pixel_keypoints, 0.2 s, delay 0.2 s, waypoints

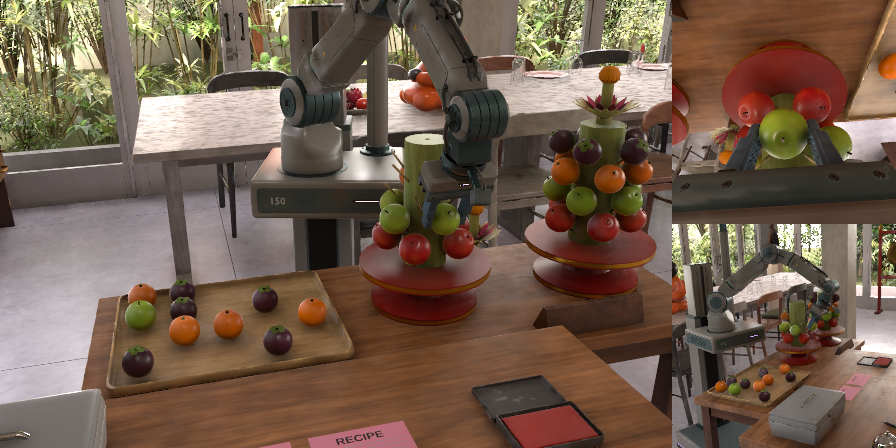R 183 -10 1086, -9 65 75, -97 12 -22, 51. Base. Camera 590, -2 -93 -37

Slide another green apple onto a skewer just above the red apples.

R619424520620495518585501519 B500500500
